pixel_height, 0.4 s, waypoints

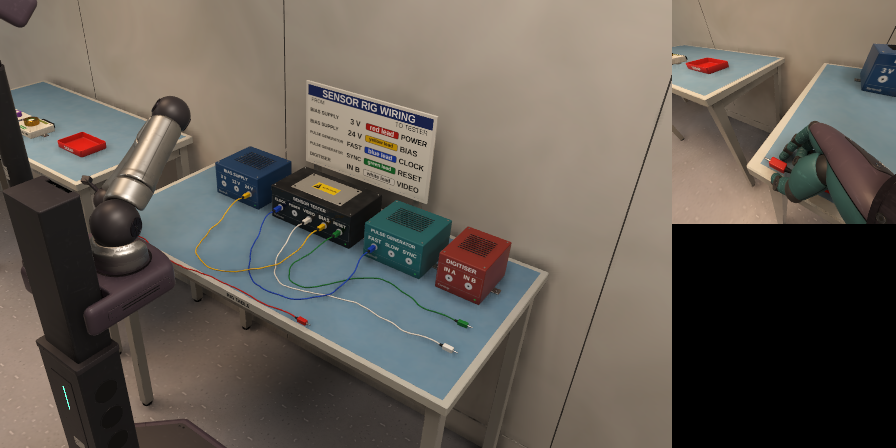R -704 1062 1706, -52 81 26, 45 0 89, 11, tips 15 28 124, 15 65 126, 7 43 74, -10 40 66, -21 39 59. Base. Camera 1077, 2 53 85, 100 -3 0

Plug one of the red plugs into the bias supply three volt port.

R110217015500500500491t500504500i501491500m500500499r500500500l501500500 B500500500
